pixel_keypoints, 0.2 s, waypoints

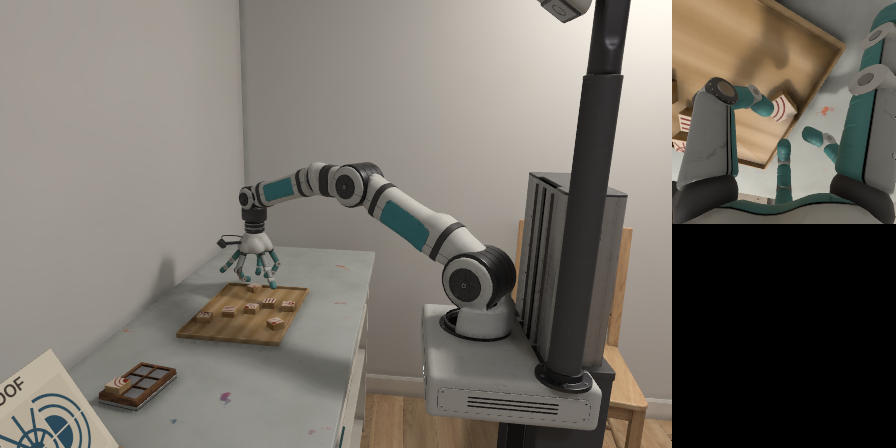R -245 168 1509, -1 97 24, 62 -18 77, 46, tips 0 -31 133, 112 -36 130, 18 25 132, -18 25 133, -112 -36 130. Base. Camera 566, 1 -97 -24

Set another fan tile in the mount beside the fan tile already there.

R418528501410590498428579503t500500500i502499498m500500500r500500500l498499498 B500500500
